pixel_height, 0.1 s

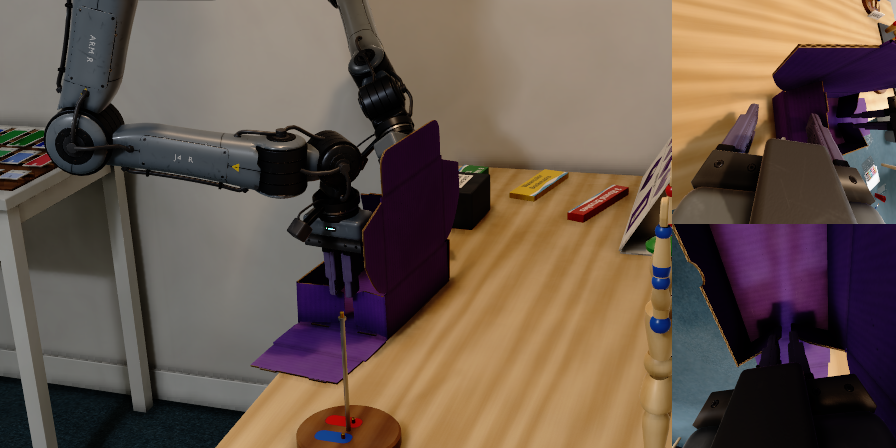R -23 661 1516, 3 100 8, 88 1 -47, 16. L 116 607 1728, 29 71 -64, -66 -33 -67, 70. Base. Camera 730, -2 35 94, 100 5 0

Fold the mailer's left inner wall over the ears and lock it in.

R343290059499500499499 L420211114506497504501 B500500500
